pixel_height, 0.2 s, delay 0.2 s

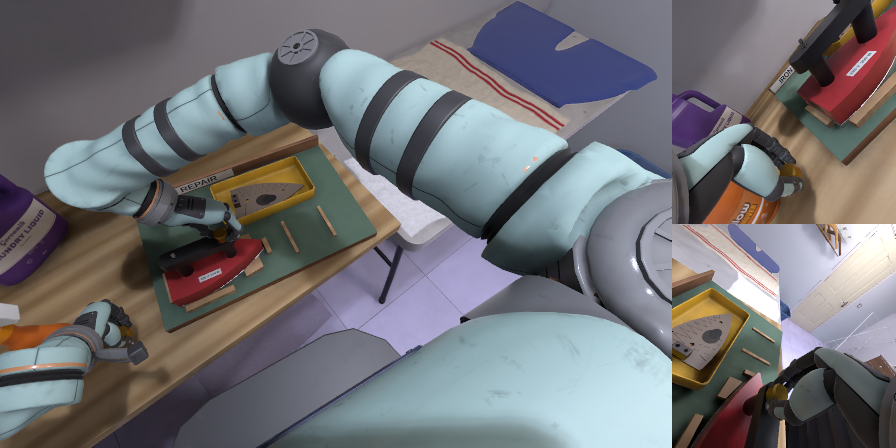R -182 486 268, 0 100 0, 99 0 12, 16, tips 13 25 104, 18 53 105, 4 54 105. L -337 566 124, 0 100 0, 47 0 -88, 15, tips 12 -23 105, 18 -49 106, 4 -51 105. Base. Camera 621, 3 86 51, 100 -3 0

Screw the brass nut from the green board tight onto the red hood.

R219232136500593500485t501513496i499489496m501495498 L123329056500500500486t503483495i499511496m501506497 B500500500
